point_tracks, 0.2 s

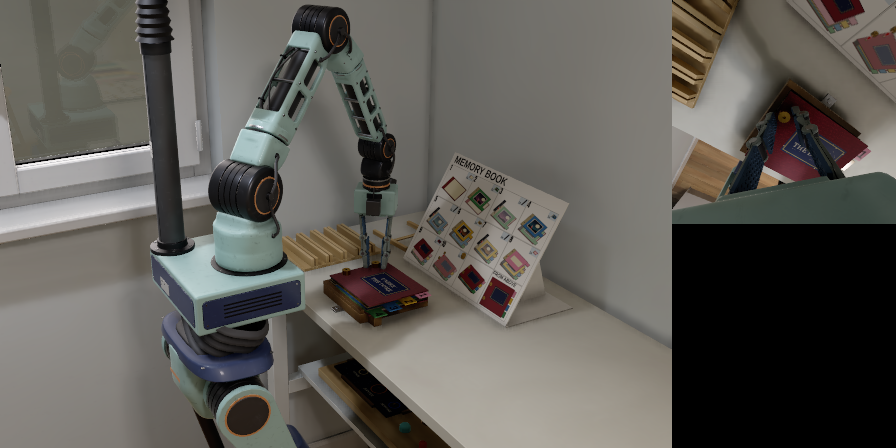R 93 83 2149, 0 93 37, 98 7 -18, 29. Base. Camera 954, -1 -93 -37
0: (374.9, 210.6, 2.105)
1: (364.1, 256.9, 2.154)
2: (384.4, 258.5, 2.145)
base: (0.000, 0.000, 0.000)

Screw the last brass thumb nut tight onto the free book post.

0: (374.7, 210.9, 2.106)
1: (364.5, 259.3, 2.143)
2: (383.9, 256.8, 2.156)
